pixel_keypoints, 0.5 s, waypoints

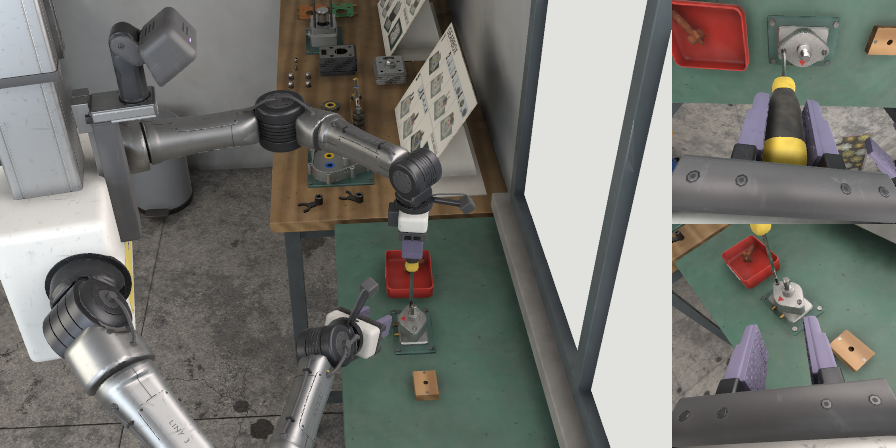R 70 179 1575, 51 -15 85, 84 31 -45, 36. L 149 42 1666, 3 78 63, -13 62 -77, 29. Base. Camera 1280, -4 -78 -62

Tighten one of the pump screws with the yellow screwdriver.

R504670500 L576454498575533504574524491 B500500500
